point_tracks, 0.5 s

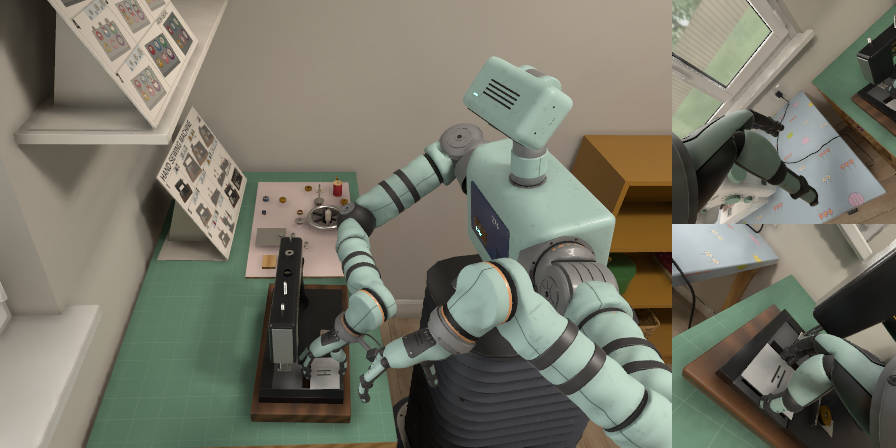R -22 306 1119, 3 81 59, -100 3 2, 55, tips 13 7 105, 20 74 105, 6 75 105. L 89 225 752, -3 80 59, 98 -9 16, 81, tips 13 10 103, 18 -89 104, 3 -90 105. Base. Camera 966, 3 -81 -59
0: (321.8, 331.0, 1.048)
1: (342.6, 370.5, 1.119)
2: (306.5, 371.2, 1.120)
3: (0.013, 0.007, 0.105)
4: (0.020, 0.074, 0.105)
5: (0.006, 0.075, 0.105)
10: (407.9, 324.9, 0.681)
11: (433.2, 379.7, 0.760)
12: (363.5, 389.4, 0.744)
13: (0.013, 0.010, 0.103)
14: (0.018, -0.089, 0.104)
15: (0.003, -0.090, 0.105)
base: (0.000, 0.000, 0.000)

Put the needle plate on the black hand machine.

0: (325.7, 328.3, 1.044)
1: (345.4, 368.6, 1.115)
2: (306.2, 368.4, 1.115)
3: (0.013, 0.004, 0.104)
4: (0.020, 0.078, 0.105)
5: (0.006, 0.078, 0.105)
10: (407.7, 324.7, 0.681)
11: (433.0, 379.7, 0.760)
12: (363.4, 389.4, 0.744)
